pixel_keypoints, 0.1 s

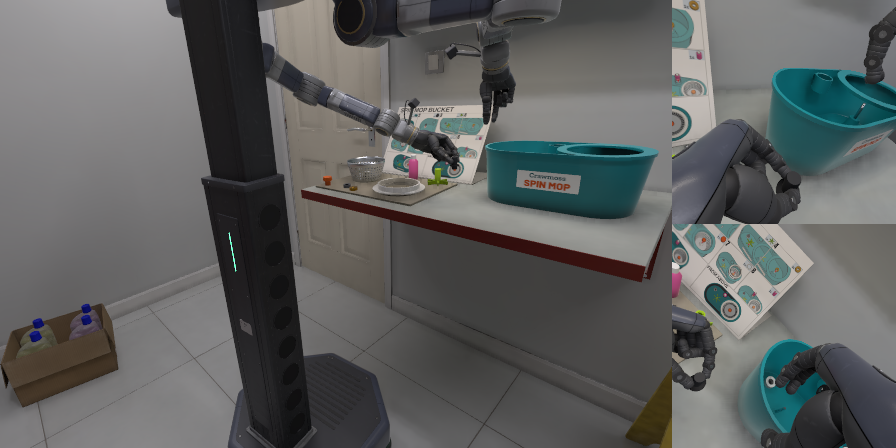R 418 -290 966, 6 93 35, 54 -33 78, 45, tips 15 17 124, 24 77 126, 7 77 125, -10 40 66, -22 39 60. L 358 -198 1081, 47 78 -41, -84 25 -48, 4, tips 15 -34 124, 16 -60 125, 7 -45 63, -10 -43 56, -22 -42 50. Base. Camera 1203, -6 -94 -35

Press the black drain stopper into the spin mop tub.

R654270500648343503653339497t500500500i500500500m500499500r500500500l501500499 L592363500613403502617401498t501487496i502514495m500500500r500501500l500500500 B506490505
